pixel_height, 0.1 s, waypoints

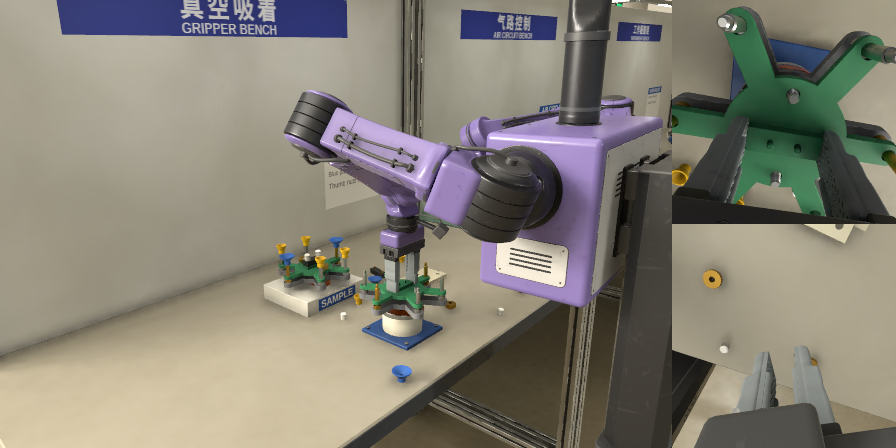R 337 388 1301, 0 100 0, 21 0 98, 18. L 132 466 1108, 0 100 0, -71 0 -71, 55. Base. Camera 585, -1 29 96, 100 3 0

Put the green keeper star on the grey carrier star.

R475219198501498500500 L401282115501500500490 B500500501
